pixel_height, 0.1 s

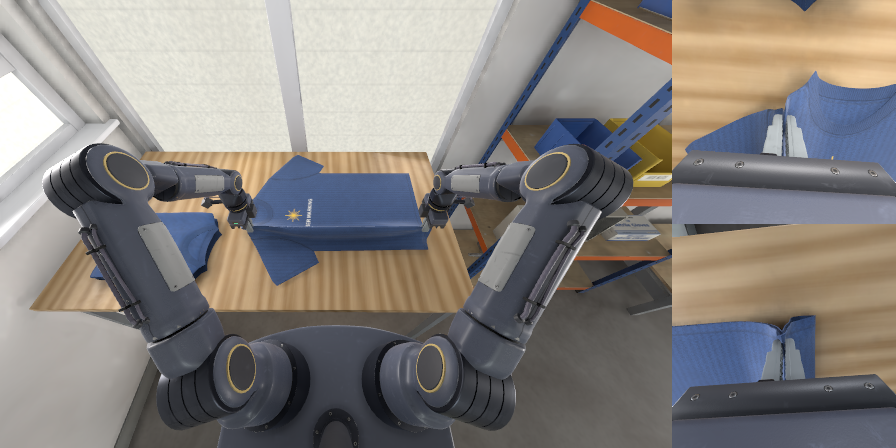R 315 682 470, 0 100 0, 0 0 -100, 4. L -304 683 469, 0 100 0, 0 0 100, 4. Base. Head 0 54. Camera 754, 0 81 58, 100 0 0

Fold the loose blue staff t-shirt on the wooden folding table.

R425225078500500499498 L249225077501500501497 B500500500 E500500
